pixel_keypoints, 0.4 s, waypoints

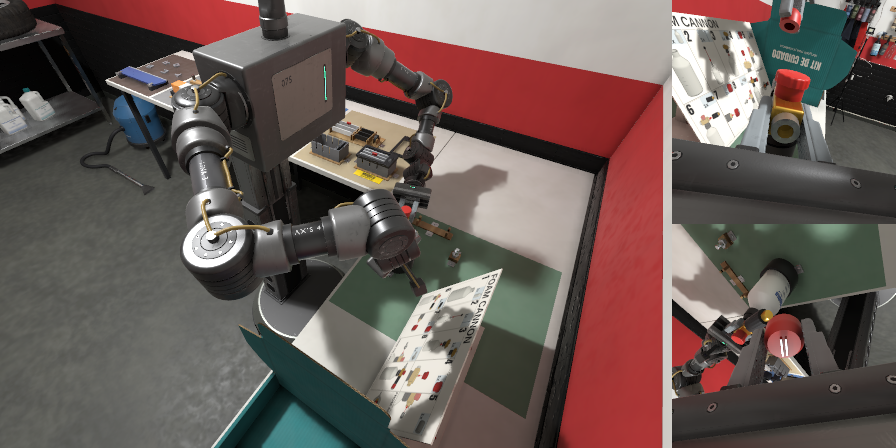R 135 70 756, 19 16 97, -69 72 2, 37. L 201 -21 951, -33 70 -63, -94 -23 24, 26. Base. Camera 907, -1 -68 -73

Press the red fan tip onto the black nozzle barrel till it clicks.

R558537502566532502552554502 L578443513570480509576482516 B492500474
